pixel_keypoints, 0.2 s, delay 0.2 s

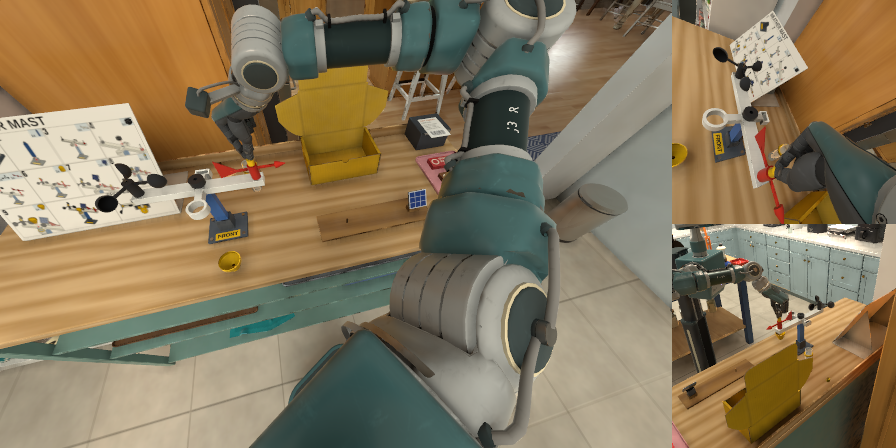R -195 -153 483, 1 56 83, -84 -44 31, 0, tips 13 39 125, 17 48 125, 6 44 69, -10 41 61, -22 40 56. Base. Head -44 56. Camera 559, 0 -56 -83

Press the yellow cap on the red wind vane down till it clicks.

R386310504413397503407392503t502511497i501492497m500500501r500500500l501500500 B500500500 E501500
